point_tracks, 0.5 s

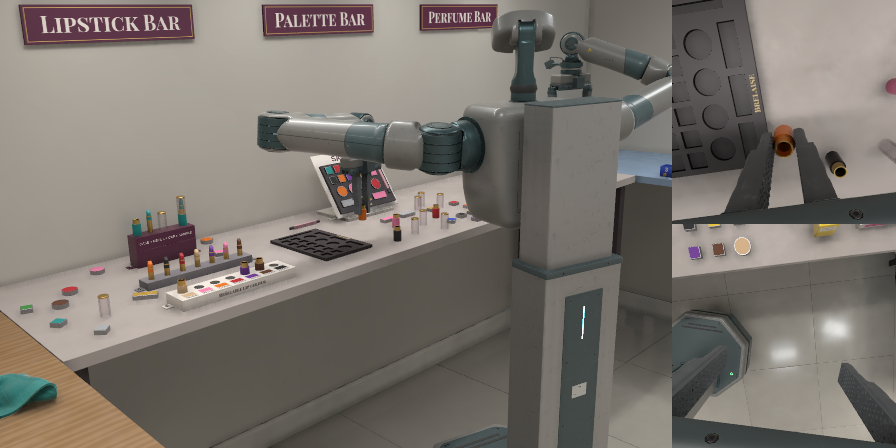R 745 -313 2259, 3 97 26, 89 -15 42, 128. L 80 -44 2151, 4 96 26, 75 -20 63, 24. Base. Camera 622, -3 -96 -26
0: (569.2, 87.5, 2.228)
1: (549.6, 127.5, 2.228)
2: (584.4, 123.5, 2.291)
10: (360.1, 169.9, 2.119)
11: (366.4, 207.2, 2.165)
12: (356.0, 209.9, 2.137)
base: (0.000, 0.000, 0.000)

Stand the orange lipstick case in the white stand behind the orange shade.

0: (569.3, 87.7, 2.228)
1: (549.7, 127.7, 2.228)
2: (584.5, 123.6, 2.291)
10: (322.0, 177.1, 2.028)
11: (326.2, 216.8, 2.065)
12: (321.1, 218.1, 2.052)
